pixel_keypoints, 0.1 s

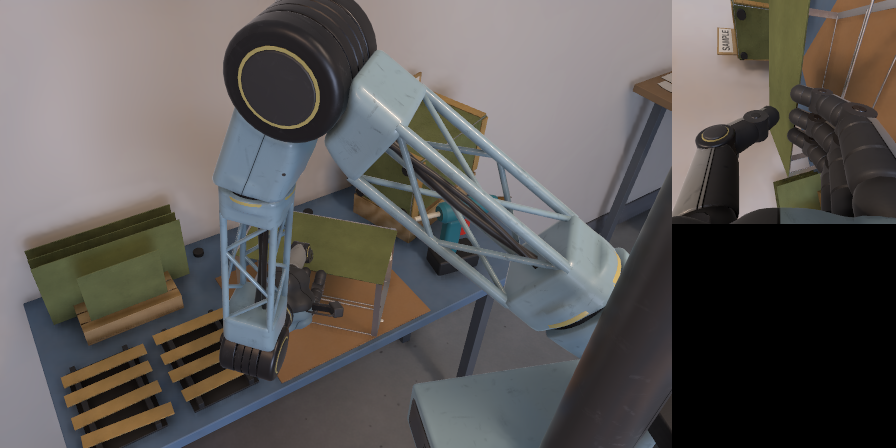R -59 80 1133, 21 -35 91, -10 92 38, 11, tips 0 -18 175, 30 16 178, 0 16 178, -30 16 178. Base. Camera 986, 3 -76 -65

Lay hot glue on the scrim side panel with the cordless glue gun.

R446611483467553484464579486t500500500i500500500m500500500r500500500 B500500500
